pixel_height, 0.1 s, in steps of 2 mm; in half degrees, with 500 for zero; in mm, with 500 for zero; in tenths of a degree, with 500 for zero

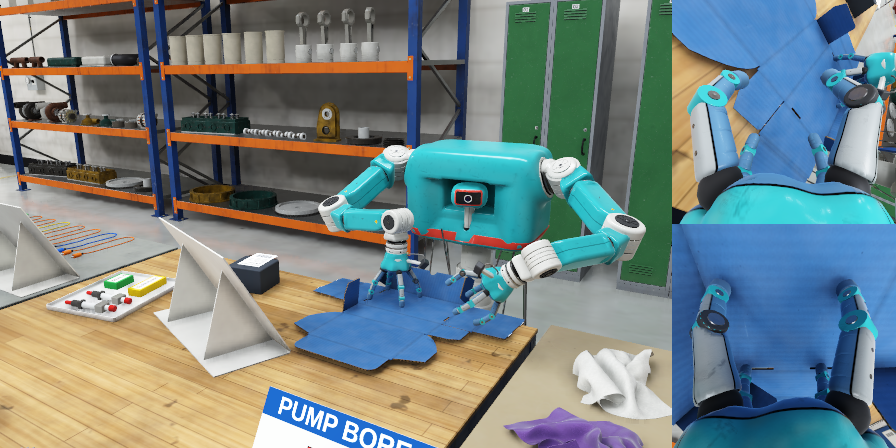R 153 639 1559, -4 100 -6, -98 -5 -17, 126, tips 0 -73 123, 72 0 123, 0 71 124, -73 0 123. L 296 562 1319, -70 61 36, -55 -79 27, 99, tips 0 57 123, 55 0 123, 0 -55 123, -54 0 123. Base. Camera 1454, -1 26 96, 100 2 0

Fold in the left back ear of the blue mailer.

R394295405492501504490t500501501i499500500m500495501r505500503 L460313433500501500490t500494500i493500500m500508500r507500500
